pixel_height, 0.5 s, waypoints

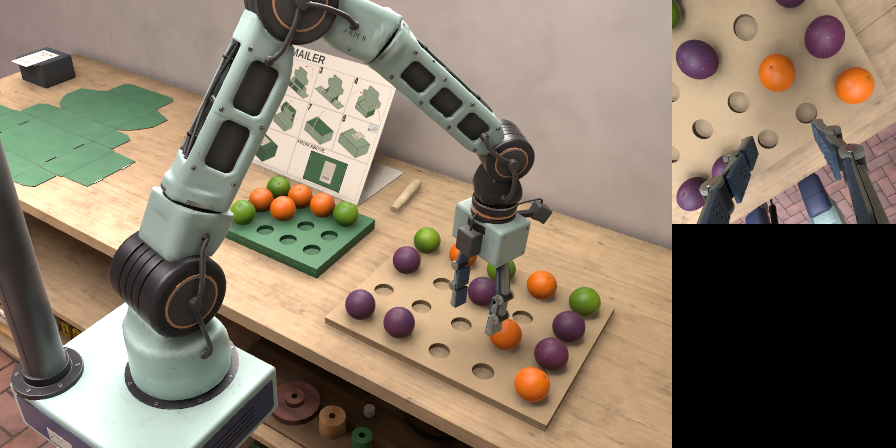R 224 720 825, -1 100 1, 56 1 -83, 67. Base. Camera 842, 0 56 83, 100 0 0

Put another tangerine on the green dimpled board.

R538359089500518500500
